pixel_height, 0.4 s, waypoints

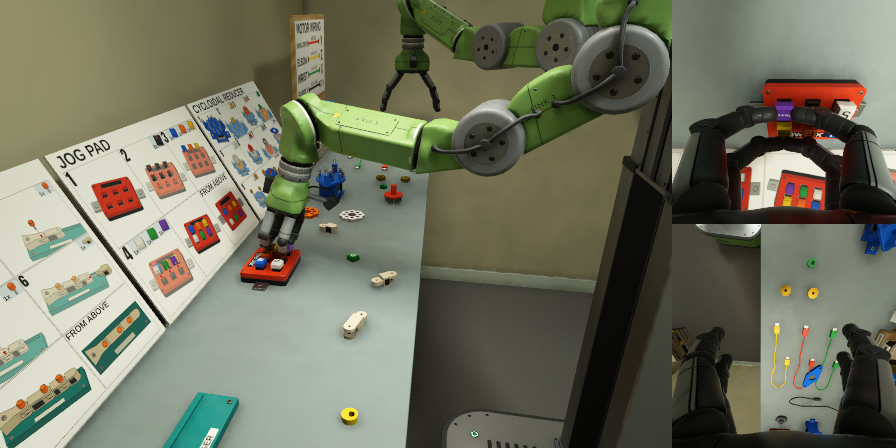R 204 239 1385, 0 100 0, -100 0 8, 126, tips 18 -74 147, 18 74 147, -18 74 147, -18 -74 147. L -115 411 846, -25 97 5, -21 0 -98, 12, tips 19 14 131, 18 -15 131, -18 -6 130, -18 6 130. Base. Camera 445, 0 40 92, 100 1 0

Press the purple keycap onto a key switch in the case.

R409105206500500500500i500500500m500500500 L277249027500500500488t500491495i500514492m500513492r500487492
